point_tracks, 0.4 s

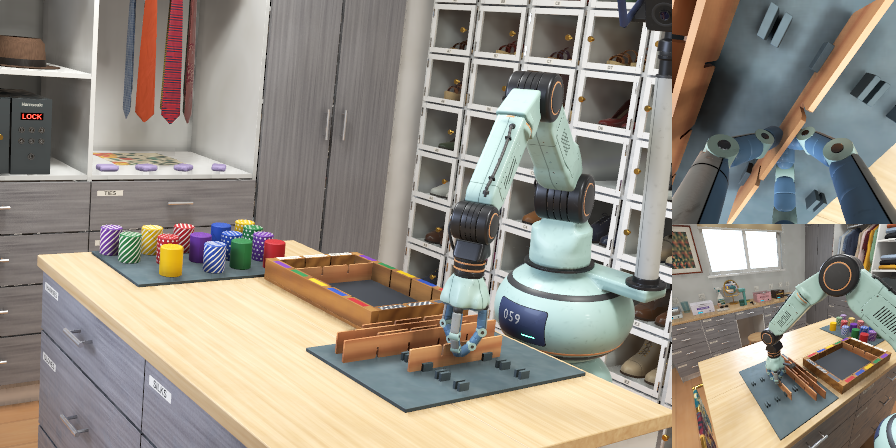R 237 241 1715, -9 97 21, 57 22 -79, 0, tips 0 -9 146, 4 4 145, -6 4 145. Base. Camera 601, 10 -97 -20
0: (465.3, 288.5, 1.690)
1: (454.2, 346.4, 1.723)
2: (461.2, 349.9, 1.707)
3: (0.000, -0.009, 0.146)
4: (0.004, 0.004, 0.145)
5: (-0.006, 0.004, 0.145)
base: (0.000, 0.000, 0.000)

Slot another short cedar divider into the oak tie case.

0: (466.6, 278.3, 1.685)
1: (449.8, 333.9, 1.731)
2: (468.2, 342.7, 1.690)
3: (0.000, 0.017, 0.128)
4: (-0.024, -0.014, 0.117)
5: (0.023, -0.013, 0.117)
